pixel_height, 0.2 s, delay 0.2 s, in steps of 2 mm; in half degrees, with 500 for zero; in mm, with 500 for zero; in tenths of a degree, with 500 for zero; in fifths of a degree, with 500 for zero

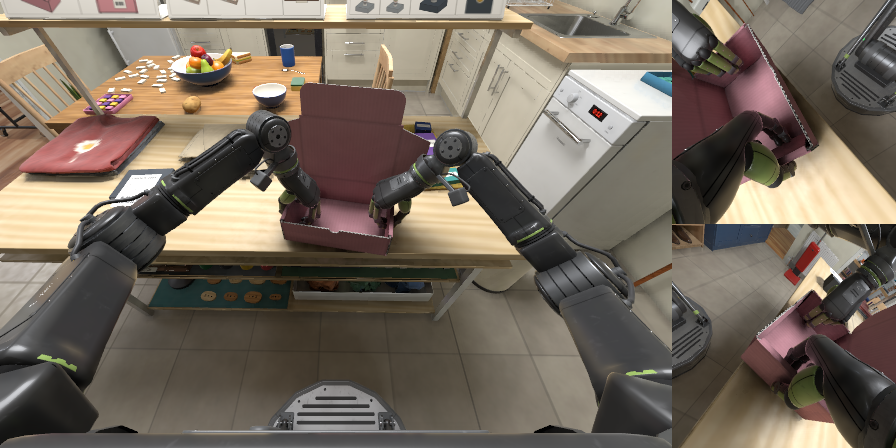R 121 467 394, 2 100 1, -100 2 -4, 3, tips 18 32 124, 21 51 122, 5 49 120, -10 46 59, -22 42 51. L -105 469 415, -39 92 5, -92 -39 8, 29, tips 16 -28 123, 24 -71 125, 6 -74 125, -10 -41 61, -21 -40 55. Base. Head 0 50. Camera 1302, 0 77 64, 100 0 0

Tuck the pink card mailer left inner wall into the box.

R385225414499501503497t501538481i499491495m500496498r499498498l500500500 L290217415500500502479t501488497i499507499m500511498r500500500l500500500 B500500500
